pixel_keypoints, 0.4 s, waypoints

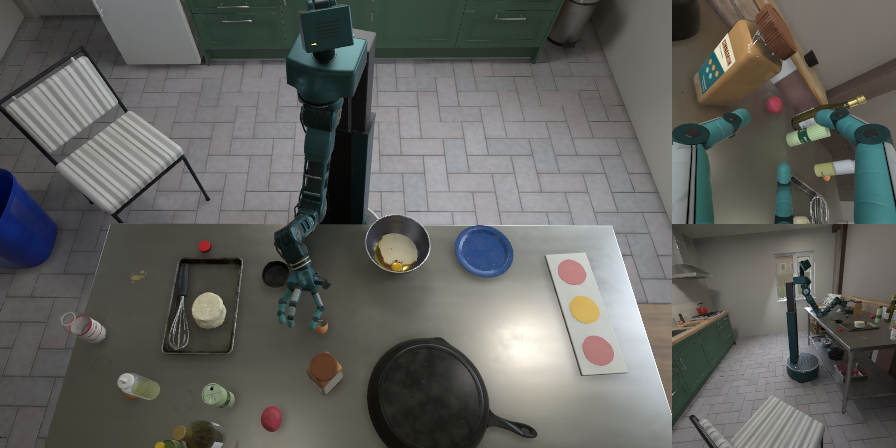R -117 281 1270, -18 97 -17, -92 -23 -33, 86, tips 0 -53 153, 44 25 153, -44 26 153. Base. Camera 2306, -2 -48 -88

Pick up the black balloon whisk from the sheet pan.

R453589509458652515436650497t500513500i490494500m511493500 B500500500
